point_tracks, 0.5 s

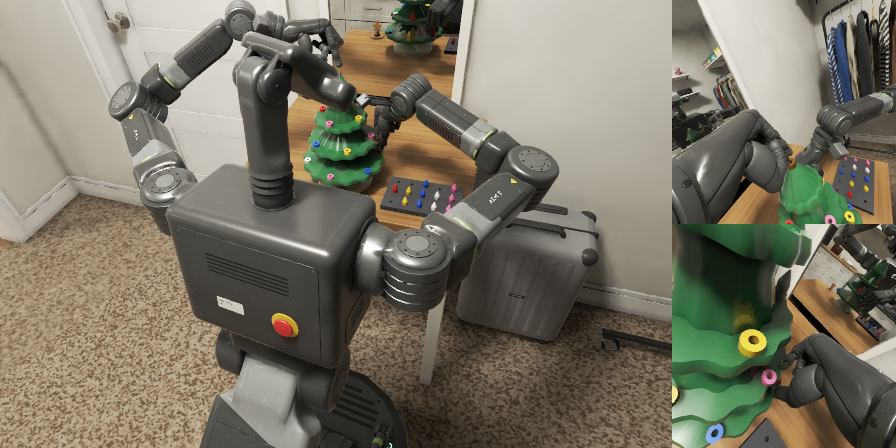R 113 -217 1200, -10 70 71, -15 -71 68, 13, tips 15 27 125, 16 67 126, 7 44 74, -10 40 66, -21 40 59. L 3 -362 1025, 61 66 44, -75 65 8, 0, tips 21 -44 80, 17 -47 124, 6 -44 74, -10 -40 66, -22 -39 60. Base. Camera 1596, -7 -71 -70
0: (386.7, 99.3, 1.115)
1: (379.7, 143.9, 1.189)
2: (377.0, 136.4, 1.211)
3: (0.015, 0.027, 0.125)
4: (0.016, 0.067, 0.126)
5: (0.007, 0.044, 0.074)
6: (-0.010, 0.040, 0.066)
7: (-0.021, 0.040, 0.059)
10: (301.6, 15.4, 0.973)
11: (332.8, 64.3, 1.026)
12: (339.6, 58.2, 1.024)
13: (0.021, -0.044, 0.080)
14: (0.017, -0.047, 0.124)
15: (0.006, -0.044, 0.074)
16: (-0.010, -0.040, 0.066)
17: (-0.022, -0.039, 0.060)
base: (0.000, 0.000, 0.000)

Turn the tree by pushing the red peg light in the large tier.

0: (380.7, 92.6, 1.140)
1: (376.2, 137.3, 1.211)
2: (370.3, 131.3, 1.231)
3: (0.015, 0.028, 0.124)
5: (0.006, 0.044, 0.073)
7: (-0.021, 0.040, 0.060)
10: (301.5, 15.4, 0.973)
11: (332.8, 64.3, 1.026)
12: (339.5, 58.2, 1.025)
14: (0.017, -0.048, 0.125)
15: (0.006, -0.043, 0.074)
16: (-0.010, -0.040, 0.067)
